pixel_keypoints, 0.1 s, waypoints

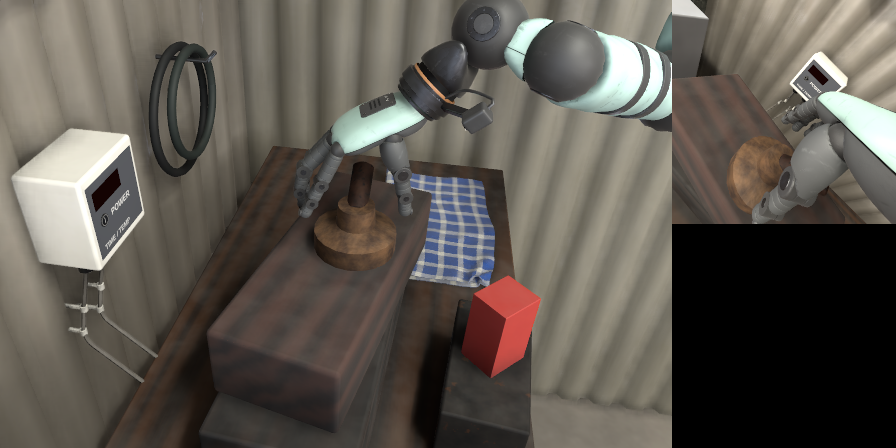R 23 -22 686, -10 81 57, -99 -4 -11, 96, tips 15 -12 123, 26 105 124, 5 107 125, -16 106 122, -39 101 104. Camera 643, 3 -81 -58

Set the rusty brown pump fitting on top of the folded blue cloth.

R525376534563510527471508536t500500501i500499500m500499500r500500499l500501499
